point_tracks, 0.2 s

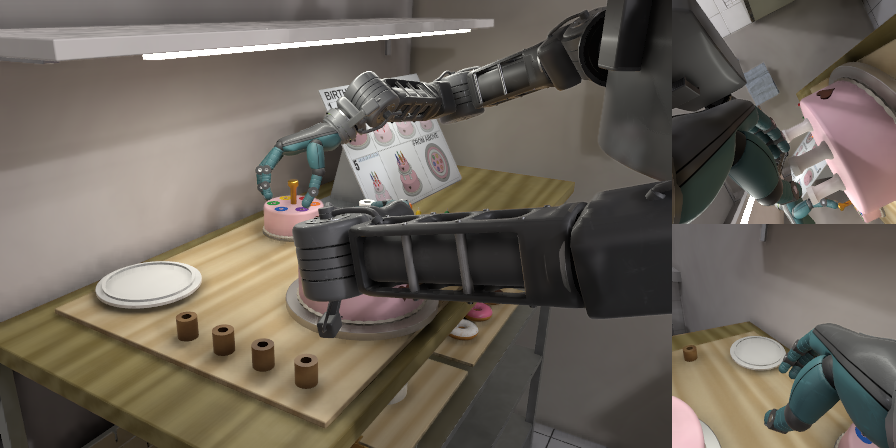R -80 -47 987, -21 98 -7, -98 -21 -3, 50, tips 15 15 125, 21 79 126, 4 80 125, -12 80 122. L 33 7 781, -33 -14 93, -94 11 -32, 41, tips 15 -19 125, 20 -75 126, 4 -75 125, -13 -71 122. Base. Camera 1288, 0 -94 -34
0: (301.9, 125.3, 0.996)
1: (307.2, 199.2, 0.988)
2: (266.1, 190.4, 0.986)
3: (0.015, 0.015, 0.125)
4: (0.021, 0.079, 0.126)
5: (0.004, 0.080, 0.125)
6: (-0.012, 0.080, 0.122)
10: (399.6, 243.9, 0.669)
11: (338.0, 231.0, 0.771)
12: (381.0, 225.9, 0.791)
13: (0.015, -0.019, 0.125)
14: (0.020, -0.075, 0.126)
15: (0.004, -0.075, 0.125)
16: (-0.013, -0.071, 0.122)
base: (0.000, 0.000, 0.000)

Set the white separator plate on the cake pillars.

0: (298.2, 128.2, 0.999)
1: (303.1, 201.4, 0.984)
2: (262.3, 193.0, 0.989)
5: (0.004, 0.079, 0.125)
10: (387.5, 225.9, 0.669)
11: (317.9, 220.3, 0.762)
12: (358.9, 211.6, 0.788)
14: (0.021, -0.074, 0.126)
16: (-0.013, -0.075, 0.122)
